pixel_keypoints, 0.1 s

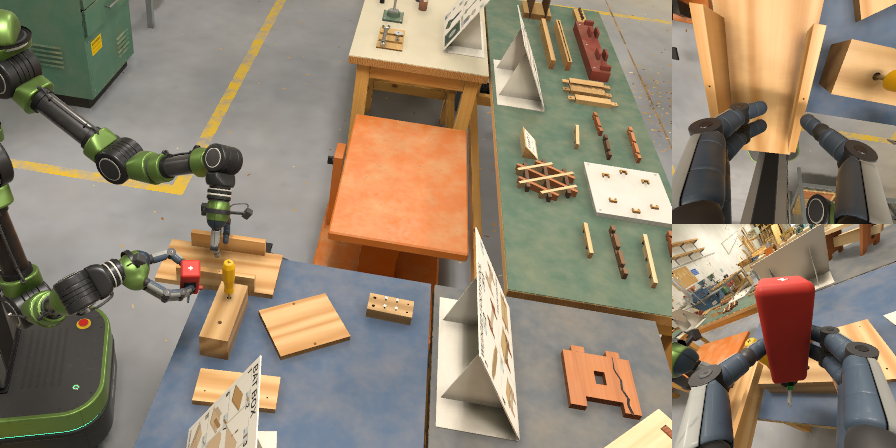R -335 121 1525, 93 18 32, 0 87 -49, 35, tips 0 -24 143, 12 28 147, -12 28 147. L -304 56 1765, -9 76 65, -7 64 -76, 36, tips 0 27 145, 12 -27 146, -12 -26 146. Base. Camera 2108, 9 -76 -64

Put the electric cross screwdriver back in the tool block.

R313552510369557500366578501t500530487i500470488m500470489 L382477500381543498385519502t500500500i500500500m500499500 B500500500
